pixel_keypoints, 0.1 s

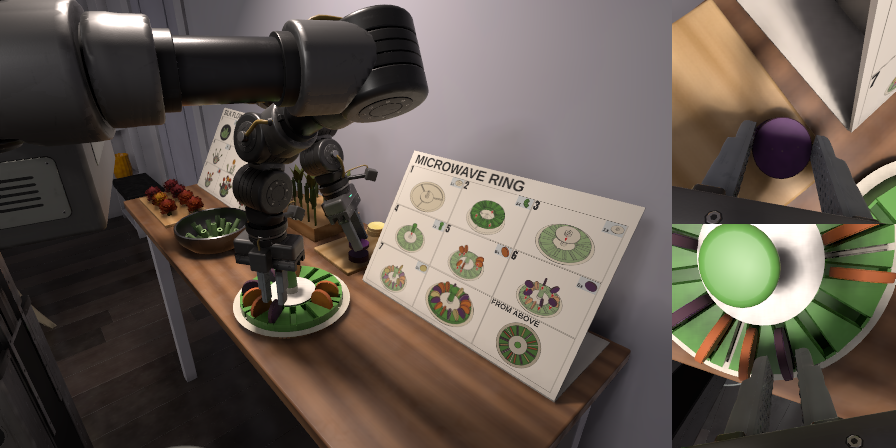R -112 130 735, 3 90 43, 96 10 -27, 20. L 55 37 932, 41 86 29, -27 42 -87, 45. Base. Camera 497, -4 -90 -43

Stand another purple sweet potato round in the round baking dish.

R445489484435574490455582491 L489441478513517471520501466 B500500500
